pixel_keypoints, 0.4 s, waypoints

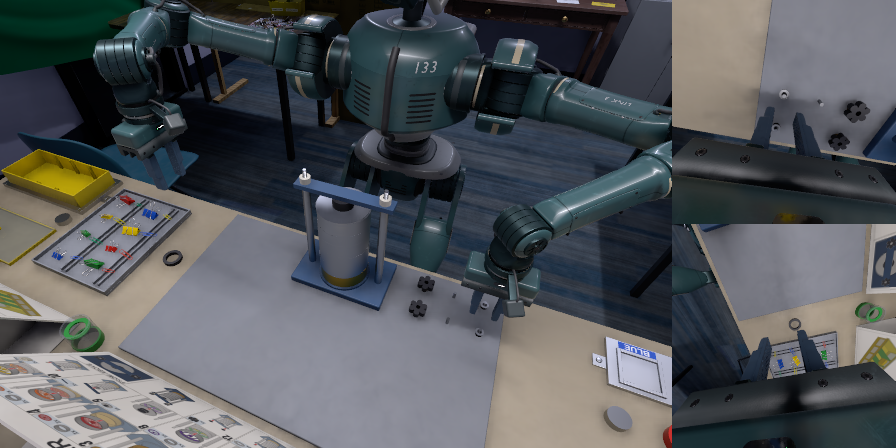R -308 -89 705, 2 72 69, -41 64 -65, 38. L 274 158 699, 2 71 70, -91 -27 30, 28. Base. Camera 672, -2 -71 -70

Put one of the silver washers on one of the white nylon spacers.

R311339501 L667569504635623503661636503 B500500500
